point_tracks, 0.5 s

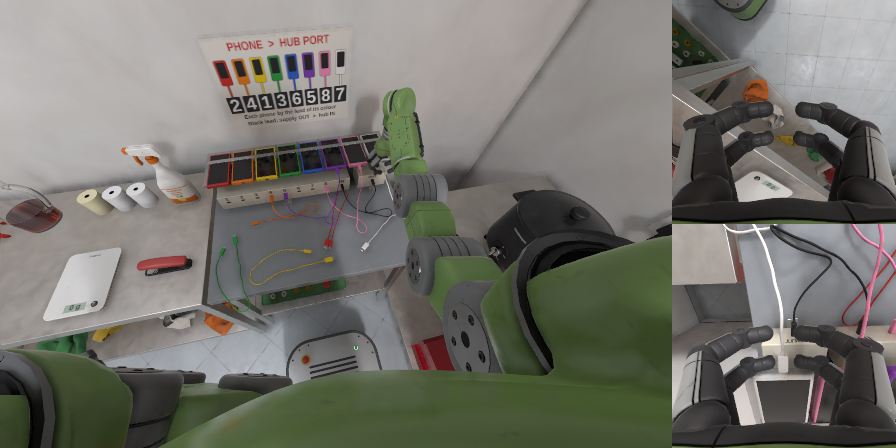R 176 -203 846, -1 52 85, -98 17 -12, 20, tips 19 -18 131, 18 18 130, -18 18 131, -18 -18 130. L -572 371 516, 0 53 85, -55 71 -44, 21, tips 18 18 131, 18 -18 130, -18 -19 130, -18 19 131. Base. Camera 738, 0 -53 -85
0: (388.5, 142.9, 0.744)
1: (386.7, 168.5, 0.848)
2: (376.7, 169.9, 0.844)
3: (0.019, -0.018, 0.131)
4: (0.018, 0.018, 0.130)
5: (-0.018, 0.018, 0.131)
6: (-0.018, -0.018, 0.130)
10: (25.8, 389.4, 0.414)
11: (77.4, 393.2, 0.507)
12: (95.8, 374.9, 0.525)
13: (0.018, 0.018, 0.131)
14: (0.018, -0.018, 0.130)
15: (-0.018, -0.019, 0.130)
16: (-0.018, 0.019, 0.131)
base: (0.000, 0.000, 0.000)

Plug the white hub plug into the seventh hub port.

0: (389.1, 142.3, 0.740)
1: (387.2, 168.1, 0.844)
2: (377.2, 169.5, 0.840)
3: (0.019, -0.017, 0.130)
4: (0.018, 0.018, 0.131)
5: (-0.018, 0.018, 0.130)
10: (26.0, 389.1, 0.414)
11: (77.6, 393.0, 0.507)
12: (95.8, 374.9, 0.525)
13: (0.018, 0.018, 0.130)
